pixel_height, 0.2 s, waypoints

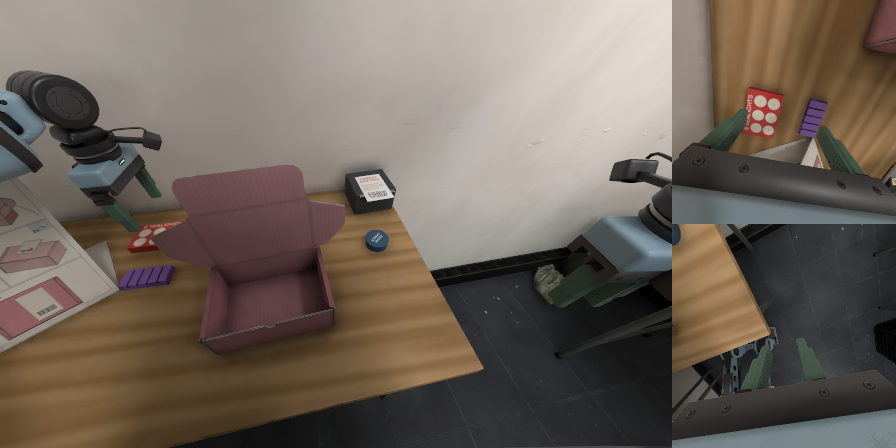R 311 270 134, -1 100 0, 100 1 2, 35. L -407 316 355, 0 100 0, 17 0 -99, 97. Base. Head -1 46. Camera 456, 0 72 70, 100 0 0

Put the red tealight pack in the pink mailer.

R578295186 L147216099500500500500 B500500500 E500500
